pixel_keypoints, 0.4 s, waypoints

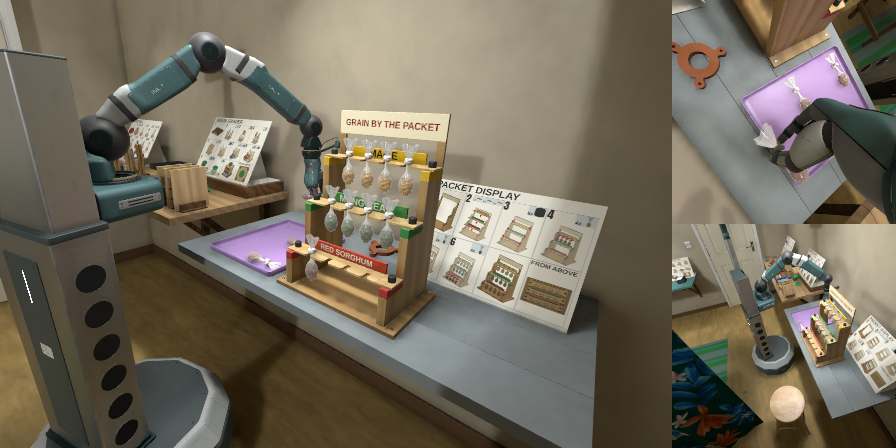R -56 -110 1174, 23 56 80, -31 82 -48, 7, tips 15 32 124, 16 64 125, 7 45 63. Base. Camera 446, 4 -94 -33

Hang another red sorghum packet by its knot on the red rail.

R474419499484451497482456501t501508498i501492497m500500500 B418499512
